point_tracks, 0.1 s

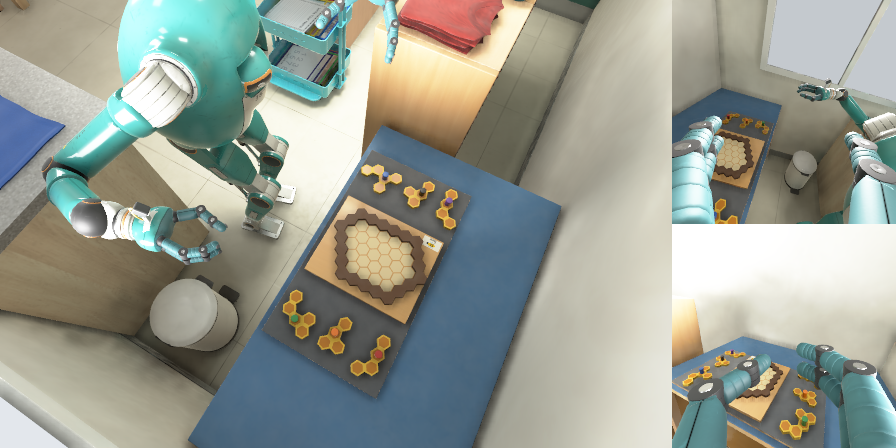R -230 25 726, 99 16 1, -13 86 -50, 27, tips 0 -23 145, 12 21 146, -12 21 146. L 41 -366 746, -41 91 -5, -91 -41 -4, 126, tips 0 75 145, 12 -74 147, -12 -74 147. Base. Camera 1017, 0 -37 -93
0: (151.7, 226.4, 0.725)
1: (217.7, 225.6, 0.738)
2: (210.5, 247.1, 0.715)
3: (0.000, -0.023, 0.145)
4: (0.012, 0.021, 0.146)
5: (-0.012, 0.021, 0.146)
10: (380.3, -17.7, 0.752)
11: (321.6, 20.2, 0.743)
12: (389.5, 52.1, 0.749)
13: (0.000, 0.075, 0.145)
14: (0.012, -0.074, 0.147)
15: (-0.012, -0.074, 0.147)
base: (0.000, 0.000, 0.000)

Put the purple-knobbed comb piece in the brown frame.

0: (151.7, 226.4, 0.725)
1: (217.7, 225.5, 0.738)
2: (210.5, 247.2, 0.714)
4: (0.012, 0.022, 0.147)
5: (-0.012, 0.022, 0.147)
10: (380.2, -17.7, 0.752)
11: (321.6, 20.2, 0.743)
12: (389.4, 52.2, 0.749)
base: (0.001, -0.009, 0.009)
